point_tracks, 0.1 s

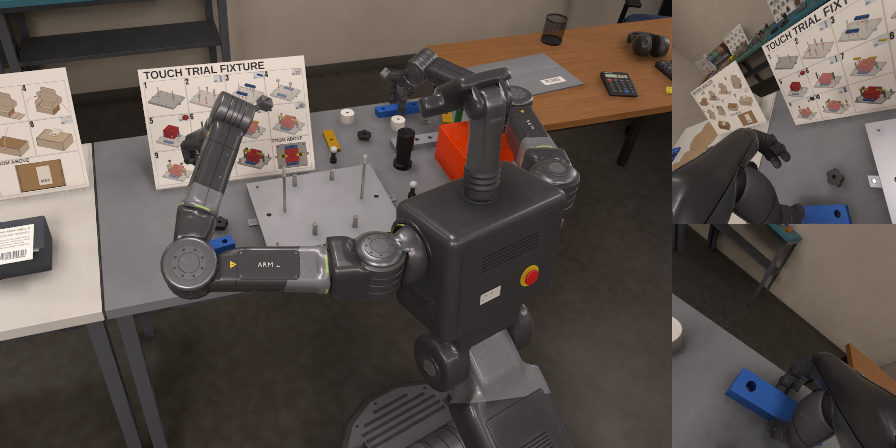R 188 -357 2003, -4 75 67, -27 -65 71, 27, tips 15 24 124, 24 65 126, 6 66 125, -10 43 56, -22 41 51. L -268 -117 1422, -4 74 67, 73 47 -49, 53, tips 14 -13 125, 24 -81 126, 6 -80 125, -10 -40 66, -21 -39 60. Base. Camera 1084, 4 -74 -67
0: (400.8, 70.5, 1.924)
1: (399.4, 110.0, 1.987)
2: (394.1, 101.9, 2.020)
3: (0.015, 0.024, 0.124)
4: (0.024, 0.065, 0.126)
5: (0.006, 0.066, 0.125)
6: (-0.010, 0.043, 0.056)
7: (-0.022, 0.041, 0.051)
10: (206.0, 122.0, 1.342)
11: (222.3, 176.4, 1.404)
12: (200.6, 161.8, 1.440)
13: (0.014, -0.013, 0.125)
14: (0.024, -0.081, 0.126)
15: (0.006, -0.080, 0.125)
16: (-0.010, -0.040, 0.066)
17: (-0.021, -0.039, 0.060)
base: (0.000, 0.000, 0.000)

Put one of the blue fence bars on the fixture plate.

0: (401.4, 65.5, 1.914)
1: (399.1, 104.1, 1.982)
2: (395.5, 98.6, 2.005)
3: (0.017, 0.043, 0.120)
4: (0.022, 0.054, 0.123)
5: (0.006, 0.059, 0.122)
6: (-0.011, 0.043, 0.056)
7: (-0.021, 0.041, 0.052)
13: (0.015, -0.013, 0.125)
15: (0.006, -0.081, 0.125)
17: (-0.021, -0.039, 0.059)
